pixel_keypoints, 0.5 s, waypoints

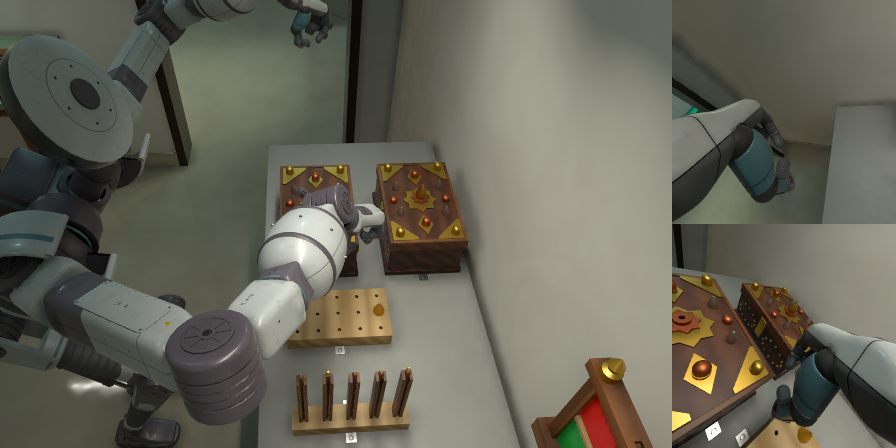R 61 51 1269, -2 66 75, 81 -43 40, 17, tips 24 32 134, 25 85 135, 9 54 93. L -68 -512 1470, -3 67 74, -72 50 -48, 10, tips 24 -37 133, 26 -79 135, 9 -54 93. Base. Camera 1130, 2 -67 -74

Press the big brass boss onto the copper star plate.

R547575480534622484552617478t500500500i500500500m500500500 L475169501470235499480227502t500501500i500500500m500500500 B500500500
